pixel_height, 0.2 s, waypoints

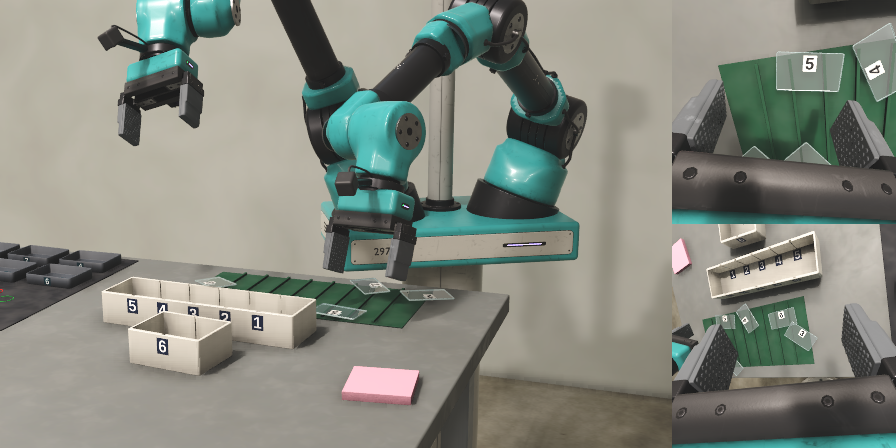R -254 203 1440, 1 77 -64, -89 30 34, 94. L 38 381 1320, -18 92 -34, -79 7 61, 94. Camera 445, 0 24 97, 100 0 0

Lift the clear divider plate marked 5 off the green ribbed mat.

R158123242 L356268060503490505500
